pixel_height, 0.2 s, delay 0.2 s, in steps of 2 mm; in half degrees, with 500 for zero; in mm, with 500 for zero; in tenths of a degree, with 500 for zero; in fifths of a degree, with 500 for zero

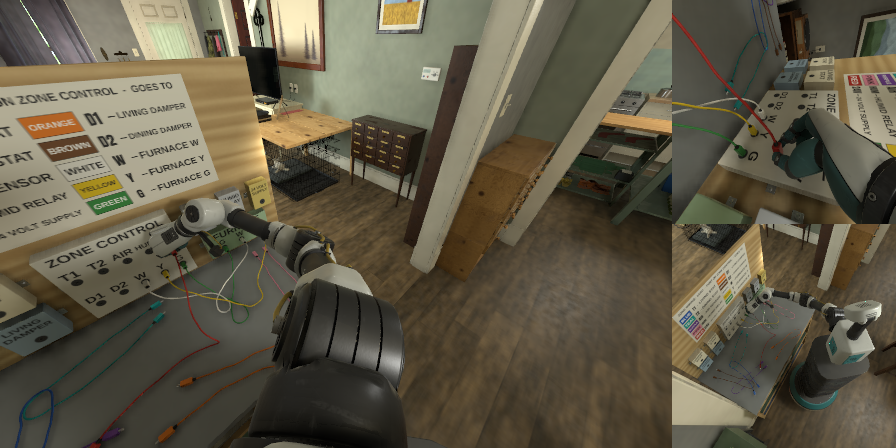R -502 509 494, -47 73 49, -72 0 -69, 0, tips 18 36 123, 19 58 126, 6 45 63, -10 43 56, -22 42 51. Base. Head -83 39. Camera 1554, 0 63 77, 100 0 0

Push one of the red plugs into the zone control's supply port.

R172249523500501500501t500509497i499490496m500500501r500500500l501499501 E501500
